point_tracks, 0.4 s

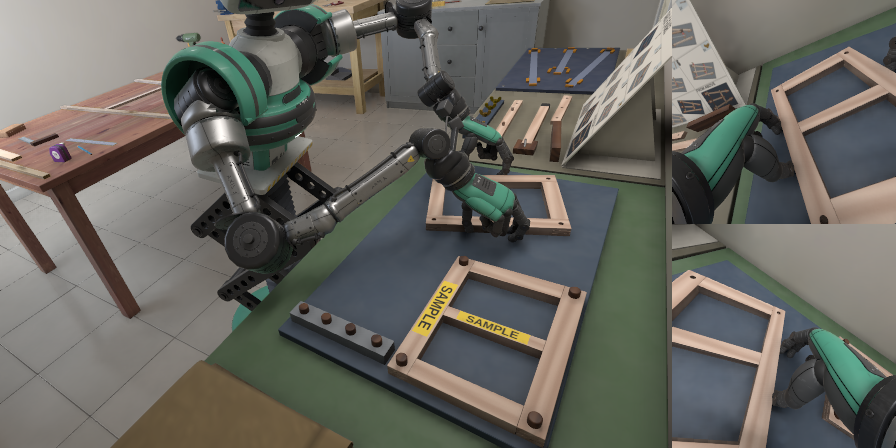R 294 10 781, 21 70 68, 88 16 -44, 61, tips 10 8 124, 26 82 125, 6 85 125, -10 40 66, -21 39 59. L 338 -114 948, 10 91 40, -97 -1 26, 57, tips 10 -16 124, 15 -92 124, 5 -84 125, -10 -41 64, -21 -39 58. Base. Camera 519, -13 -82 -56
0: (493.5, 178.8, 0.700)
1: (468.5, 224.6, 0.799)
2: (513.3, 231.7, 0.763)
3: (0.010, 0.008, 0.124)
4: (0.026, 0.082, 0.125)
5: (0.006, 0.085, 0.125)
6: (-0.010, 0.040, 0.066)
7: (-0.021, 0.039, 0.059)
10: (484.3, 120.8, 0.899)
11: (464.5, 174.0, 0.958)
12: (499.8, 173.1, 0.938)
13: (0.010, -0.016, 0.124)
14: (0.015, -0.092, 0.124)
15: (0.005, -0.084, 0.125)
16: (-0.010, -0.041, 0.064)
17: (-0.021, -0.039, 0.058)
base: (0.000, 0.000, 0.000)

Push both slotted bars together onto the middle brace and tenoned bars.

0: (495.6, 184.3, 0.683)
1: (467.8, 230.3, 0.783)
2: (515.2, 235.1, 0.752)
3: (0.039, 0.010, 0.123)
4: (0.026, 0.090, 0.125)
5: (0.006, 0.086, 0.125)
10: (481.5, 117.8, 0.916)
11: (460.8, 170.8, 0.972)
12: (498.4, 169.3, 0.954)
13: (0.015, -0.006, 0.124)
14: (0.021, -0.086, 0.125)
15: (0.007, -0.086, 0.125)
16: (-0.010, -0.041, 0.067)
17: (-0.021, -0.039, 0.059)
